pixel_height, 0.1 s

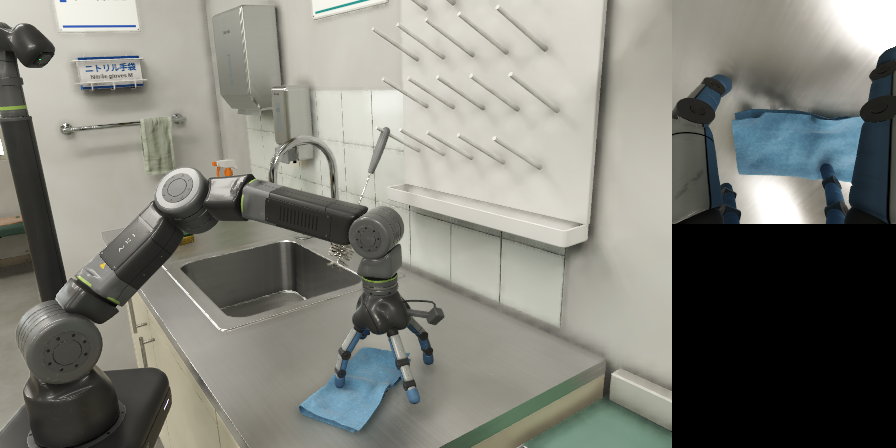R 57 501 813, 2 100 1, -95 2 -31, 150, tips 0 -83 146, 113 0 130, 0 84 147, -112 0 131. Camera 518, -2 28 96, 100 6 0

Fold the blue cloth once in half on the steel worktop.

R384365022500500500499t500501500i502500499m500498500r497500497
